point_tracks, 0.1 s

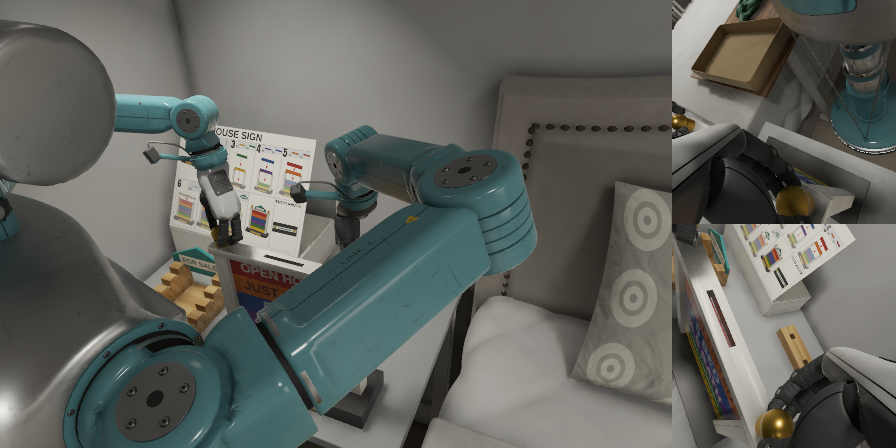R 25 68 864, 5 97 24, 3 -24 97, 23, tips 15 25 124, 24 62 125, 6 64 126. L -218 18 964, -16 64 75, -62 -66 43, 23, tips 16 -24 124, 24 -61 125, 6 -63 125. Base. Camera 1613, -6 -83 -55
0: (346.6, 193.4, 0.835)
1: (350.1, 267.3, 0.843)
2: (350.0, 259.3, 0.885)
3: (0.015, 0.025, 0.124)
4: (0.024, 0.062, 0.125)
5: (0.006, 0.064, 0.126)
10: (219.1, 188.2, 0.874)
11: (213.7, 224.8, 0.973)
12: (225.7, 240.0, 0.955)
13: (0.016, -0.024, 0.124)
14: (0.024, -0.061, 0.125)
15: (0.006, -0.063, 0.125)
base: (0.000, 0.000, 0.000)

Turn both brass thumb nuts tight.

0: (359.9, 194.6, 0.830)
1: (346.5, 265.4, 0.852)
2: (354.2, 261.0, 0.876)
3: (0.017, 0.044, 0.119)
4: (0.022, 0.053, 0.122)
5: (0.006, 0.054, 0.122)
10: (206.4, 191.8, 0.867)
11: (218.6, 226.5, 0.973)
12: (219.3, 238.6, 0.956)
13: (0.016, -0.041, 0.120)
14: (0.023, -0.053, 0.123)
15: (0.006, -0.053, 0.122)
